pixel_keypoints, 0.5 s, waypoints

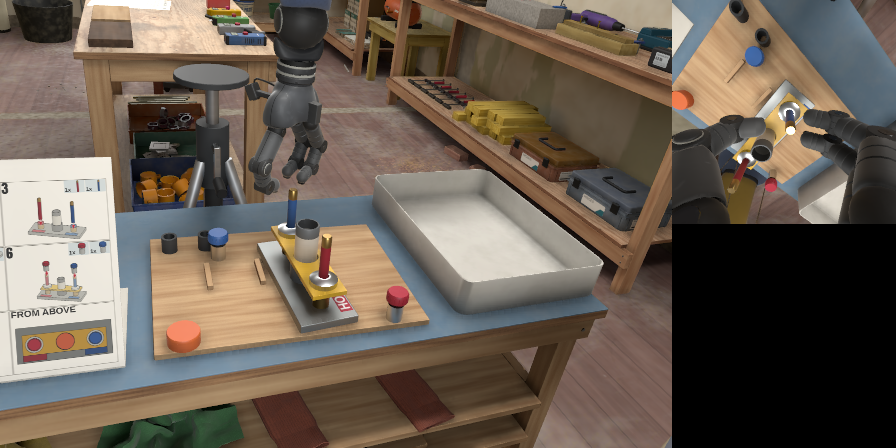R -88 -67 945, -14 86 49, 50 -36 78, 43, tips 0 -33 159, 15 32 160, -15 32 160. Camera 582, 9 -86 -50

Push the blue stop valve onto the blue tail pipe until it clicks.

R409377493379472509402455504t500500500i500500500m500499500
